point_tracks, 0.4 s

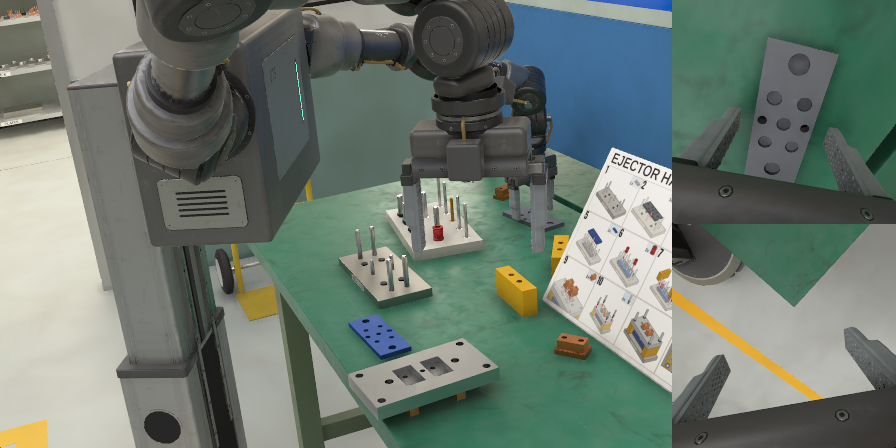R 143 15 887, 12 93 36, 95 0 -31, 110. L 441 -33 1964, 12 93 35, 88 -26 39, 80. Base. Camera 1568, -11 -93 -36
0: (468.7, 123.4, 0.844)
1: (413.4, 237.3, 0.908)
2: (541.6, 238.3, 0.867)
10: (529.4, 157.3, 1.921)
11: (548.9, 202.7, 1.983)
12: (513.6, 214.1, 1.944)
base: (0.000, 0.000, 0.000)

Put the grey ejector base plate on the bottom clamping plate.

0: (468.9, 123.4, 0.844)
1: (413.5, 237.3, 0.908)
2: (541.8, 238.3, 0.867)
10: (529.8, 163.4, 1.926)
11: (549.3, 208.5, 1.988)
12: (514.1, 219.9, 1.949)
